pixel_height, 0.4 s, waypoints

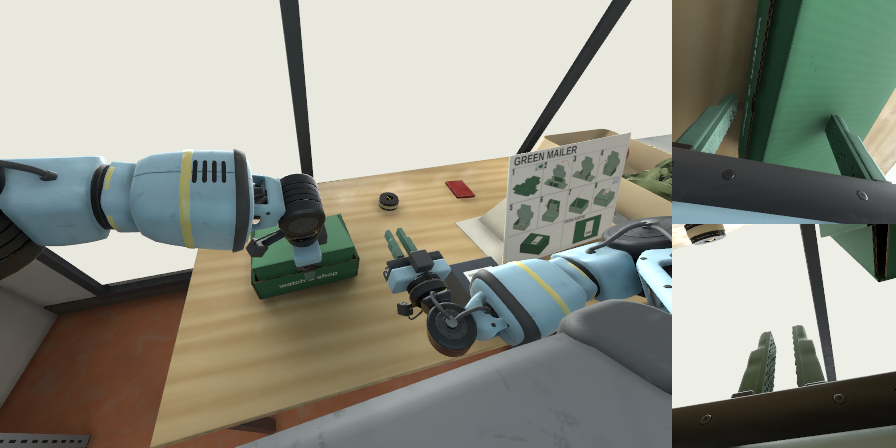R 132 377 331, -25 -1 97, -97 -3 -25, 18. L -71 421 308, -7 96 26, -26 -27 93, 86. Base. Head -15 46. Camera 529, 0 72 70, 100 0 0

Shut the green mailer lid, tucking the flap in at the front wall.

R394235151 L306265082490500497504 B500500500
